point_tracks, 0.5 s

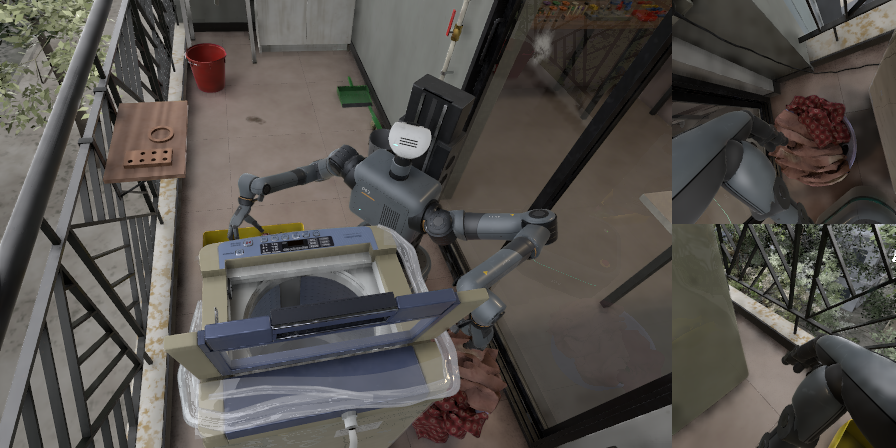R -357 54 1609, 31 81 49, -80 51 -33, 96, tips 17 -13 122, 29 105 124, 6 107 125, -18 107 121. L 368 316 1167, -28 8 96, -58 -81 -10, 90, tips 17 8 123, 28 -97 126, 6 -101 125, -17 -101 121. Base. Camera 1770, 9 -63 -77
0: (234.8, 212.0, 1.551)
1: (259.9, 229.1, 1.629)
2: (235.2, 243.8, 1.590)
3: (0.017, -0.013, 0.122)
4: (0.029, 0.105, 0.124)
5: (0.006, 0.107, 0.125)
6: (-0.018, 0.107, 0.121)
10: (485.5, 337.8, 1.052)
11: (449.1, 315.1, 1.161)
12: (469.6, 344.1, 1.172)
13: (0.017, 0.008, 0.123)
14: (0.028, -0.097, 0.126)
15: (0.006, -0.101, 0.125)
16: (-0.017, -0.101, 0.121)
base: (0.000, 0.000, 0.000)

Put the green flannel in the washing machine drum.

0: (246.3, 217.0, 1.664)
1: (268.0, 233.4, 1.745)
2: (243.5, 244.6, 1.718)
4: (0.029, 0.106, 0.123)
10: (485.6, 337.8, 1.052)
11: (449.2, 315.1, 1.161)
12: (469.7, 344.2, 1.172)
13: (0.017, 0.008, 0.124)
14: (0.029, -0.101, 0.125)
16: (-0.018, -0.101, 0.121)
